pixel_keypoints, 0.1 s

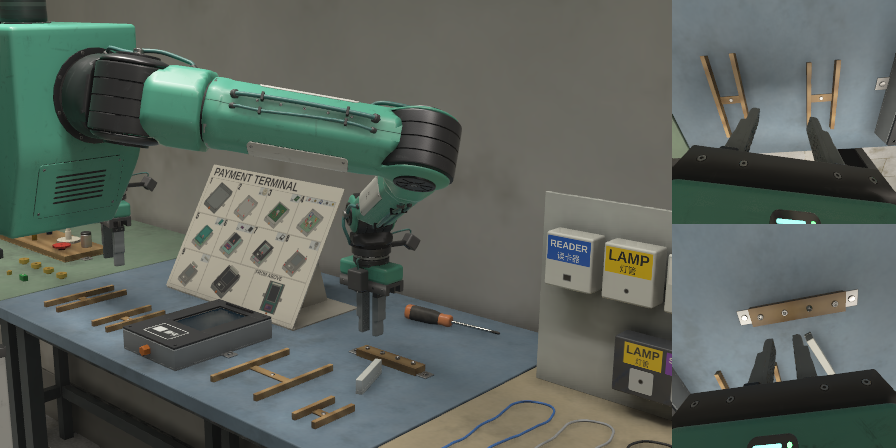R 62 183 1659, 1 97 24, 72 16 -68, 22. L -462 66 1936, -1 97 24, 51 21 -83, 60. Base. Camera 638, 0 -97 -23

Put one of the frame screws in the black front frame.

R564561488554654488572662488 L276462500 B500500500
